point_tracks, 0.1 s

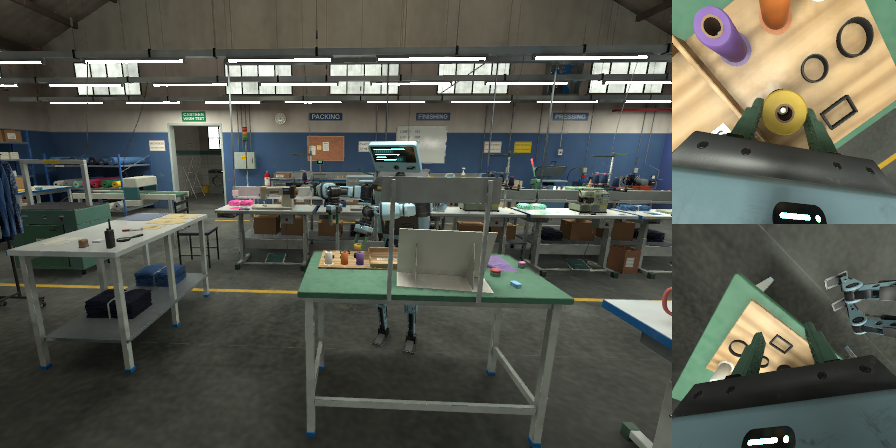R -11 -6 2159, 0 98 20, 64 -16 75, 56. L 138 127 1993, -28 96 -1, -61 -17 77, 56. Base. Camera 627, 1 -98 -21
0: (333.3, 203.8, 2.135)
1: (329.5, 223.1, 2.131)
2: (337.0, 221.3, 2.188)
10: (363.6, 225.0, 1.994)
11: (353.9, 243.0, 2.022)
12: (362.4, 245.7, 1.964)
base: (0.000, 0.000, 0.000)

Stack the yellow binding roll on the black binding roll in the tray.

0: (333.3, 203.8, 2.135)
1: (329.5, 223.1, 2.131)
2: (337.0, 221.3, 2.187)
10: (363.5, 227.9, 1.998)
11: (354.1, 245.9, 2.024)
12: (362.1, 248.6, 1.969)
